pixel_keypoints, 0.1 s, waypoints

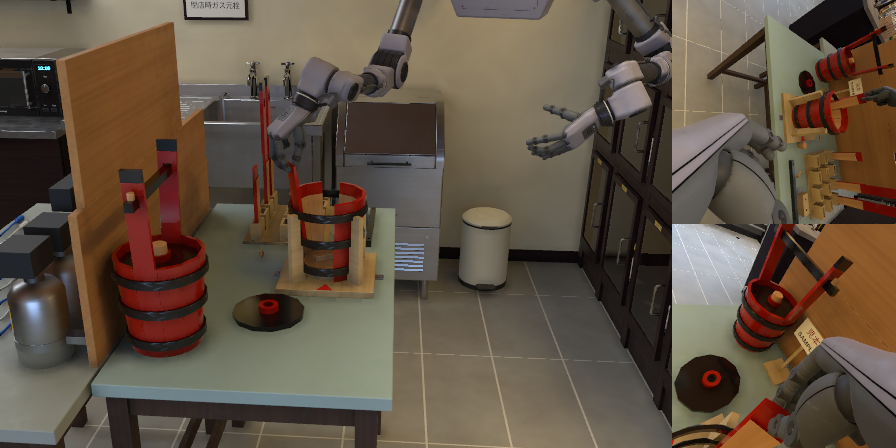R -108 -138 1704, 7 92 37, -87 24 -43, 3, tips 15 37 124, 21 55 125, 5 54 126, -12 42 56, -28 40 51. L 514 -246 1810, -77 -15 62, 42 -85 32, 96, tips 15 12 123, 26 -105 124, 5 -106 125, -16 -106 122, -40 -102 103. Base. Camera 795, 0 -93 -37

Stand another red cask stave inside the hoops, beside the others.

R450361506459431506453434509t506539479i498480490m500479487r500500500l500500500 L748358500709326500694381500t500500500i500500500m500500500 B500500500
